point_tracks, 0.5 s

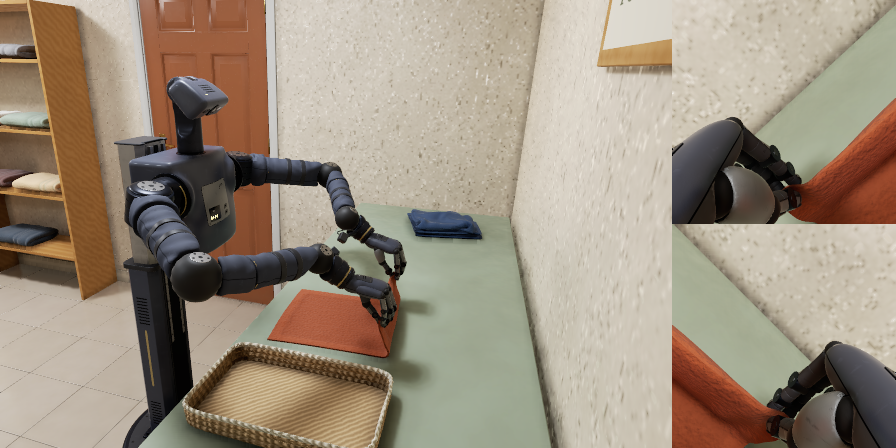R 116 233 1125, 29 93 23, 95 -25 -17, 0, tips 15 37 125, 21 52 126, 4 52 126, -13 47 122, -28 48 109. L 175 152 1360, 29 93 24, -88 15 45, 0, tips 15 -39 125, 22 -54 126, 4 -51 126, -13 -47 122, -28 -49 110. Base. Camera 691, 2 -94 -33
0: (369.0, 273.3, 1.097)
1: (378.2, 318.0, 1.127)
2: (386.0, 316.3, 1.123)
3: (0.015, 0.037, 0.125)
4: (0.021, 0.052, 0.126)
5: (0.004, 0.052, 0.126)
6: (-0.013, 0.047, 0.122)
7: (-0.028, 0.048, 0.109)
10: (383.2, 237.0, 1.330)
11: (390.6, 274.3, 1.364)
12: (396.9, 273.6, 1.355)
13: (0.015, -0.039, 0.125)
14: (0.022, -0.054, 0.126)
15: (0.004, -0.051, 0.126)
16: (-0.013, -0.047, 0.122)
17: (-0.028, -0.049, 0.110)
base: (0.000, 0.000, 0.000)

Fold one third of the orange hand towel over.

0: (343.5, 278.9, 1.119)
1: (359.5, 321.7, 1.144)
2: (366.8, 319.0, 1.140)
3: (0.019, 0.071, 0.108)
4: (0.019, 0.032, 0.117)
5: (0.005, 0.041, 0.120)
6: (-0.013, 0.048, 0.122)
10: (362.2, 242.5, 1.352)
11: (375.2, 278.1, 1.381)
12: (381.0, 276.6, 1.372)
13: (0.019, -0.074, 0.108)
14: (0.019, -0.034, 0.117)
15: (0.005, -0.041, 0.121)
16: (-0.013, -0.048, 0.122)
